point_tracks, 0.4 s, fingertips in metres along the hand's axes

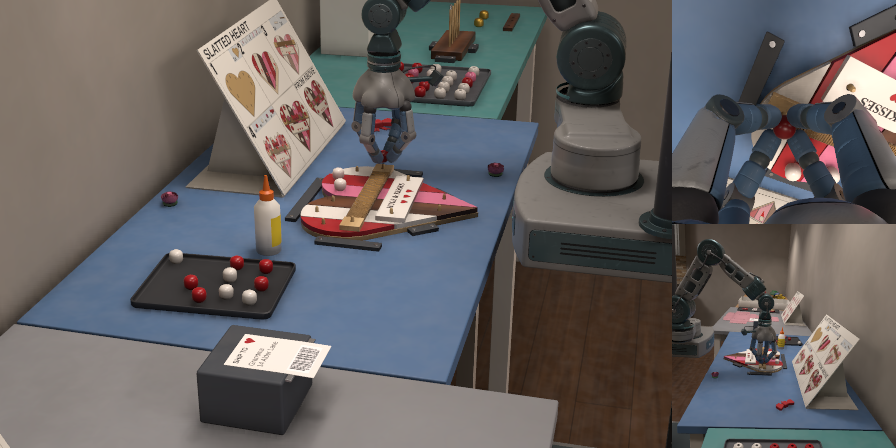R 87 -133 2039, 1 91 41, -57 35 -75, 16, tips 0 -17 157, 17 0 157, 0 18 157, -17 0 157. Base. Camera 783, -1 -91 -41
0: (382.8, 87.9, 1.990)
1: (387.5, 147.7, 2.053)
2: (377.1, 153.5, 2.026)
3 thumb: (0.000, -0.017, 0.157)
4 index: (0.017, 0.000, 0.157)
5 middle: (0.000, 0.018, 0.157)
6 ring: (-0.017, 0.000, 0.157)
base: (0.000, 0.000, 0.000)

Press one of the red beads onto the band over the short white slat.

0: (382.8, 92.5, 1.993)
1: (385.3, 153.2, 2.050)
2: (379.3, 156.6, 2.035)
3 thumb: (0.000, -0.009, 0.154)
4 index: (0.004, 0.001, 0.151)
5 middle: (0.000, 0.005, 0.150)
6 ring: (-0.004, 0.001, 0.151)
